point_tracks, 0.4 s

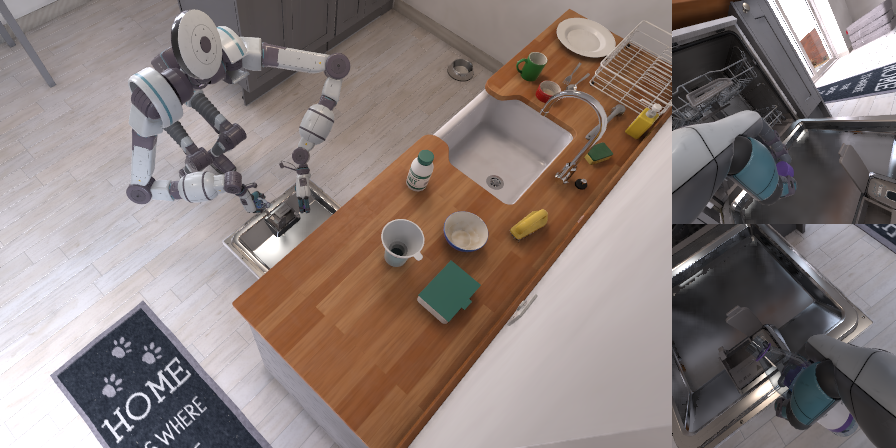R -377 -120 2377, 44 -19 88, -10 96 25, 11, tips 21 42 151, 30 80 153, 6 67 152. L -162 -82 2272, 1 73 68, -20 -67 72, 21, tips 24 -36 154, 30 -77 155, 5 -76 155. Base. Camera 2147, 5 -48 -87
0: (247.6, 203.2, 2.272)
1: (262.0, 196.8, 2.373)
2: (261.6, 202.7, 2.381)
3: (0.021, 0.042, 0.151)
4: (0.030, 0.080, 0.153)
5: (0.006, 0.067, 0.152)
10: (300.5, 187.3, 2.190)
11: (301.5, 203.7, 2.287)
12: (302.7, 209.0, 2.257)
13: (0.024, -0.036, 0.154)
14: (0.030, -0.077, 0.155)
15: (0.005, -0.076, 0.155)
base: (0.000, 0.000, 0.000)

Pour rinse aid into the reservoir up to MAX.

0: (245.3, 206.6, 2.238)
1: (262.9, 203.1, 2.333)
2: (263.2, 207.0, 2.335)
3: (0.024, 0.061, 0.146)
4: (0.030, 0.069, 0.151)
5: (0.006, 0.063, 0.151)
10: (300.5, 187.2, 2.190)
11: (301.7, 204.6, 2.281)
12: (302.5, 208.0, 2.262)
13: (0.024, -0.041, 0.152)
14: (0.030, -0.073, 0.153)
15: (0.005, -0.075, 0.154)
